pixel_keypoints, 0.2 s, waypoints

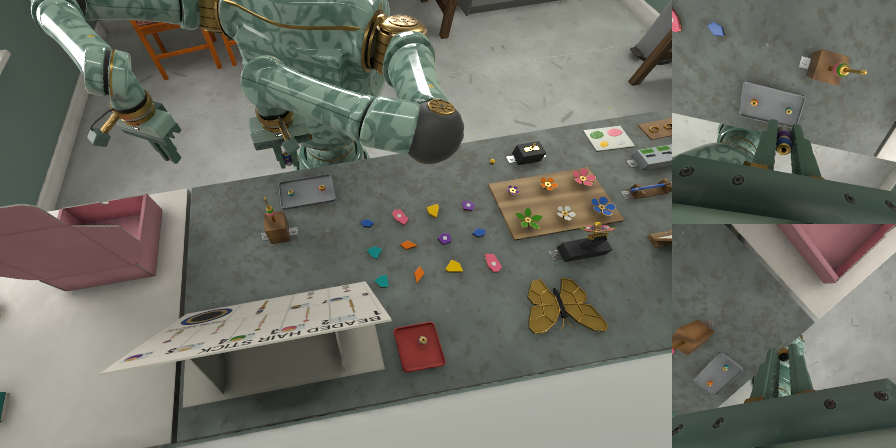R -366 -151 734, 6 48 88, -93 -30 22, 13. L -107 -142 745, 5 48 87, -98 19 -4, 17. Base. Camera 756, -5 -48 -87

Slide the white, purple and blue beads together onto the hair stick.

R304335500340400501330395499 L426351439434415448447412447 B500500500
